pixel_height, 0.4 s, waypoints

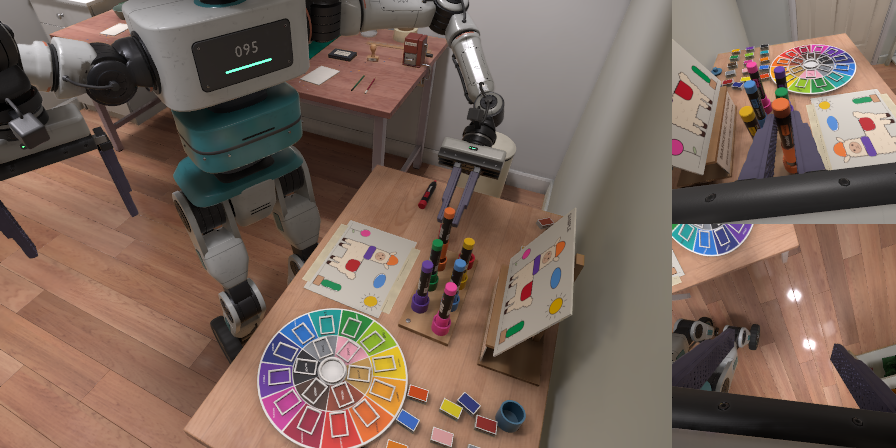R -377 422 438, 0 100 0, -81 0 -58, 128. L 218 605 632, -40 50 -77, -89 0 46, 19. Base. Camera 759, -2 70 72, 100 2 0

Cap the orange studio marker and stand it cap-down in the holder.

R081225337 L446224136500500500481 B500500500
